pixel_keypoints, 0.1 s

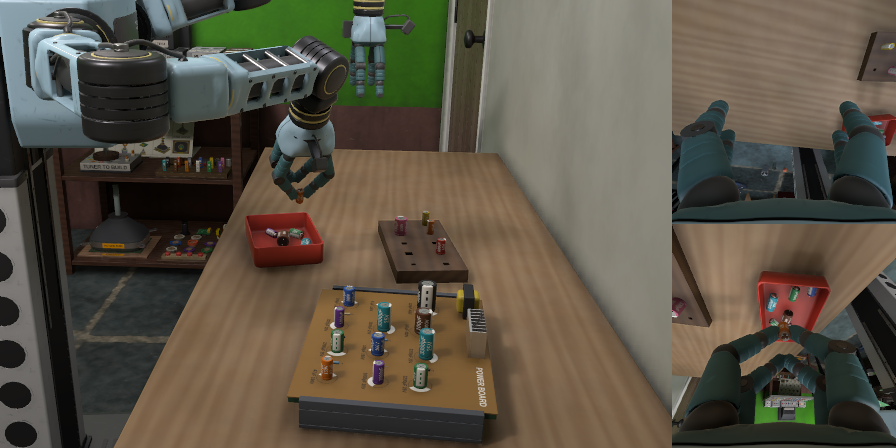R -60 -64 1168, -16 68 72, -95 9 -29, 4, tips 19 -10 129, 19 11 131, -19 5 130, -19 -4 130. L 60 -277 1471, -2 94 35, 8 35 -93, 112, tips 19 66 131, 19 -66 131, -19 -66 131, -19 66 131. Base. Camera 480, 2 -94 -35

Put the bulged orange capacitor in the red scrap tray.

R463368541450441542440443541t500534474i500451446m500455447r500545445 L531198500533300500525283500 B500500500
